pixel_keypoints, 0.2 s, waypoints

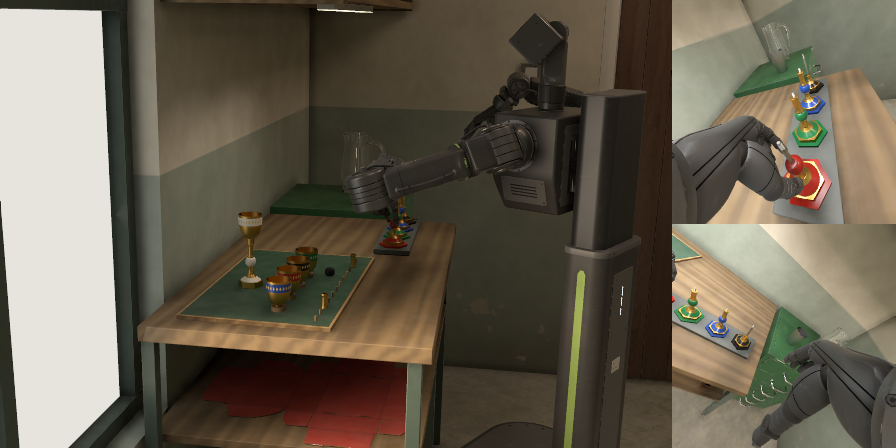R 445 -249 2642, -1 97 23, -90 -11 42, 81, tips 13 -10 103, 18 89 104, 3 90 105, -11 90 102, -24 88 86. L 155 -10 2405, 25 91 34, 39 22 -89, 23, tips 13 -15 104, 13 -63 105, 6 -37 61, -8 -34 54, -18 -33 47. Base. Camera 1394, 1 -97 -23

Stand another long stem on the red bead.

R646318500660379500628375500t500500500 L539423490552486492546482489t500498500i500502500m500501501r500500501l501500502 B500500500
